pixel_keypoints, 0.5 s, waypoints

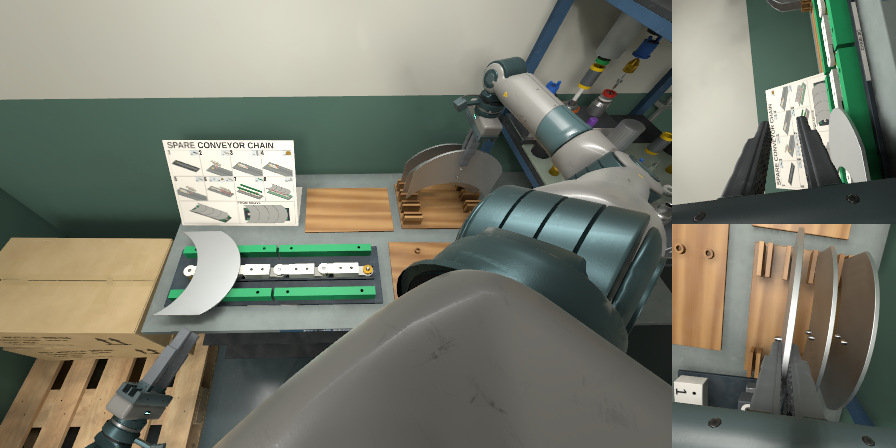R 391 -196 875, 0 58 82, 0 -82 58, 6. L -343 260 661, 41 -76 51, 1 57 82, 30. Base. Head -43 54. Camera 852, 0 -58 -81

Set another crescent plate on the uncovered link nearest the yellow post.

R603342436582403429579397423 L314747500 B500500500
